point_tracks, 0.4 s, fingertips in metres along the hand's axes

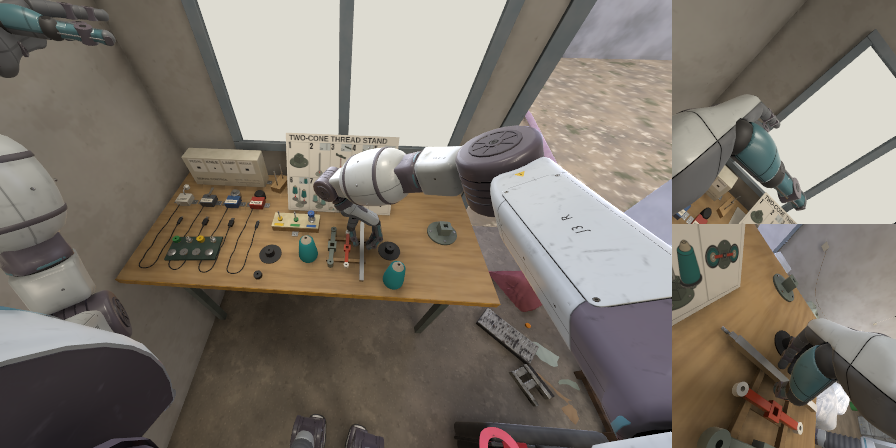R 95 65 861, -3 86 51, 100 6 -5, 25, tips 22 35 153, 30 80 155, 6 81 154. L -430 -361 439, 83 -32 45, 53 69 -49, 85, tips 21 14 152, 22 -129 153, 8 -55 93. Base. Camera 751, 0 -63 -78
0: (364.5, 211.6, 0.800)
1: (355.3, 240.8, 0.862)
2: (367.8, 241.6, 0.860)
3 thumb: (0.022, 0.035, 0.153)
4 index: (0.030, 0.080, 0.155)
5 middle: (0.006, 0.081, 0.154)
10: (3.8, 21.3, 0.385)
11: (100.6, 33.3, 0.413)
12: (97.8, 16.8, 0.465)
13 thumb: (0.021, 0.014, 0.152)
14 index: (0.022, -0.129, 0.153)
15 middle: (0.008, -0.055, 0.093)
base: (0.000, 0.000, 0.000)

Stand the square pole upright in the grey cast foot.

0: (364.2, 214.7, 0.809)
1: (355.1, 243.3, 0.872)
2: (367.5, 244.1, 0.870)
4 index: (0.030, 0.081, 0.155)
5 middle: (0.006, 0.080, 0.154)
10: (3.7, 21.5, 0.385)
11: (100.5, 33.5, 0.413)
12: (97.8, 17.1, 0.465)
13 thumb: (0.021, 0.013, 0.152)
14 index: (0.022, -0.130, 0.153)
